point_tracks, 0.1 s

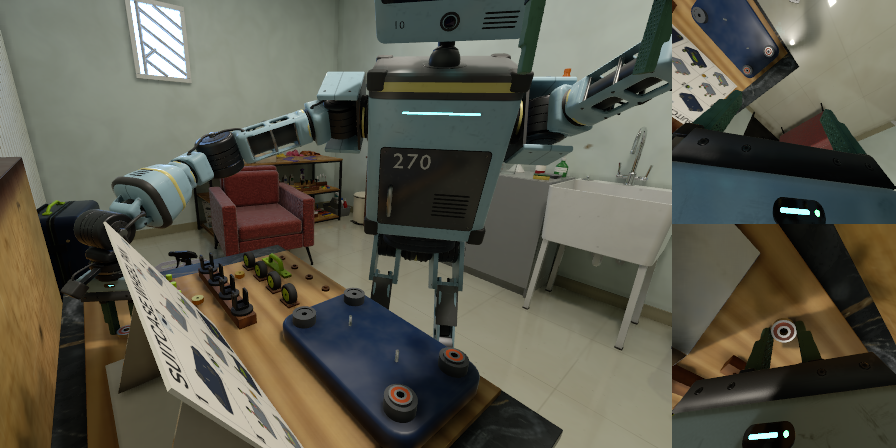R -426 208 634, -3 95 31, -99 1 -14, 32. L 282 -184 354, -3 95 31, 98 9 -19, 110. Base. Camera 439, 3 -95 -31
0: (114.0, 272.2, 0.597)
1: (139.1, 324.7, 0.638)
2: (111.1, 326.2, 0.631)
10: (615.8, -70.0, 0.317)
11: (650.1, 60.7, 0.342)
12: (520.9, 61.3, 0.367)
base: (0.000, 0.000, 0.000)

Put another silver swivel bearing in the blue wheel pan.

0: (119.0, 257.6, 0.617)
1: (141.7, 309.4, 0.658)
2: (117.2, 310.6, 0.651)
10: (615.7, -70.0, 0.318)
11: (650.0, 60.5, 0.343)
12: (521.0, 61.1, 0.367)
